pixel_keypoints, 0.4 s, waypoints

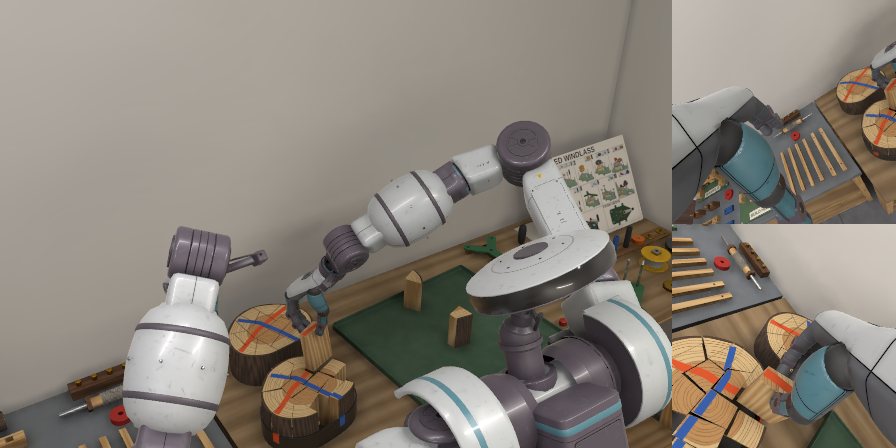R -60 247 1836, 13 89 44, -86 -12 50, 24, tips 22 36 153, 30 80 154, 6 80 154. L -244 182 1352, 1 86 52, 52 44 -74, 119, tips 21 14 152, 30 -130 154, 6 -130 154. Base. Camera 1368, -1 -86 -52

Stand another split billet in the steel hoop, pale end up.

R472592495482656500472651496t501517496i500490497m500493498 L355569500 B500500500
